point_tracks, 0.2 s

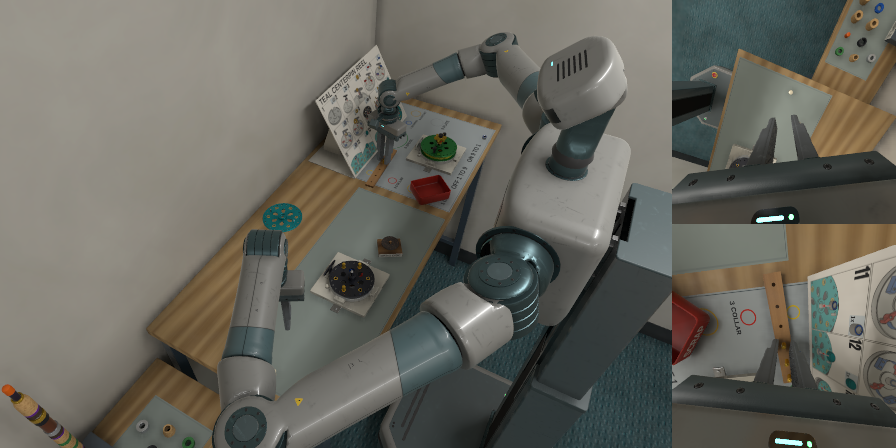R 168 -230 1720, 0 68 74, -72 -51 47, 20. L -128 222 1100, 1 68 73, -100 2 -1, 27. Base. Camera 1139, -1 -68 -73
0: (385.4, 129.3, 1.632)
1: (387.4, 160.0, 1.710)
2: (378.6, 154.8, 1.729)
10: (272.4, 291.2, 1.012)
11: (267.3, 322.4, 1.100)
12: (288.4, 322.1, 1.100)
base: (0.000, 0.000, 0.000)

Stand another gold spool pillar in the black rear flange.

0: (385.3, 131.1, 1.637)
1: (385.2, 160.3, 1.720)
2: (380.7, 157.7, 1.730)
